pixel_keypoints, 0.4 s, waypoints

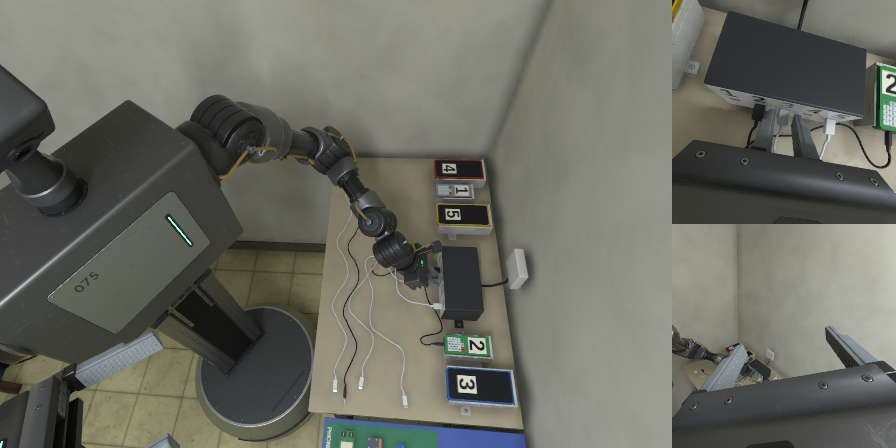R -161 147 344, 86 -43 26, 45 44 -78, 110. L 274 153 1100, 66 43 62, -9 86 -51, 23. Base. Camera 1104, -7 -51 -86

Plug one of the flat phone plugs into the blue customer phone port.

R168863500 L565558447591603435594581435 B500500500
